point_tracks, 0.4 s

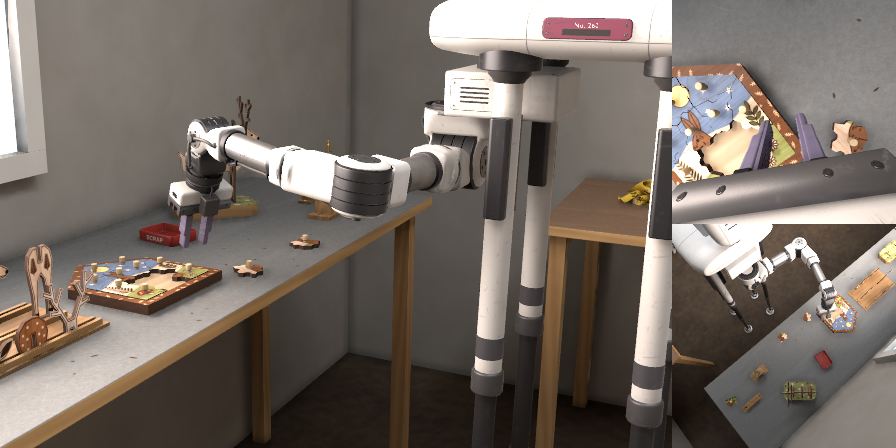R -276 28 1702, -21 85 49, 79 -15 60, 30. Base. Camera 1385, 1 -97 -25
0: (201.5, 183.9, 1.643)
1: (181.5, 239.6, 1.687)
2: (204.3, 235.5, 1.717)
base: (0.000, 0.000, 0.000)

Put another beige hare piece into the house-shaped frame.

0: (217.4, 182.7, 1.656)
1: (194.9, 240.0, 1.686)
2: (212.3, 234.2, 1.727)
